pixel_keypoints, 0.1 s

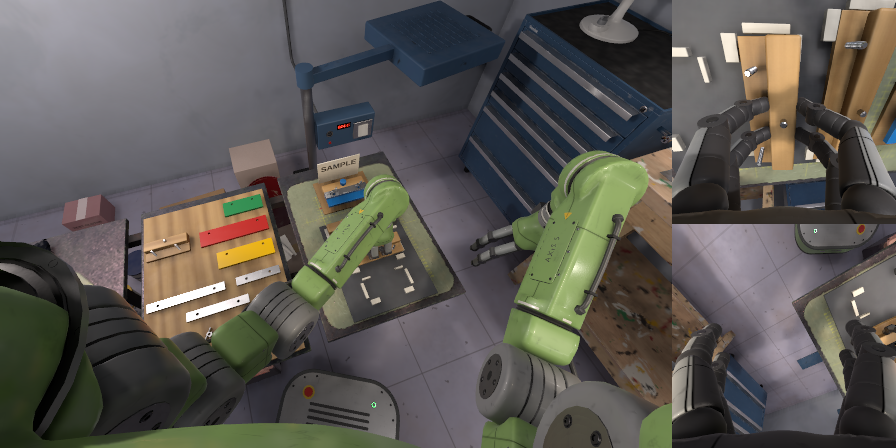R 374 75 638, 0 53 85, -99 -14 9, 126, tips 18 -74 147, 18 74 147, -18 74 147, -18 -74 147. L 103 55 839, 1 43 90, -31 -86 41, 23, tips 19 18 146, 18 -21 146, -18 -21 146, -18 19 146. Base. Camera 785, 0 -53 -85

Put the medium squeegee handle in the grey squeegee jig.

R706508500709559499638543500 L541501502533523498536536506t500472486i500539478m500539478r500464480 B500500500
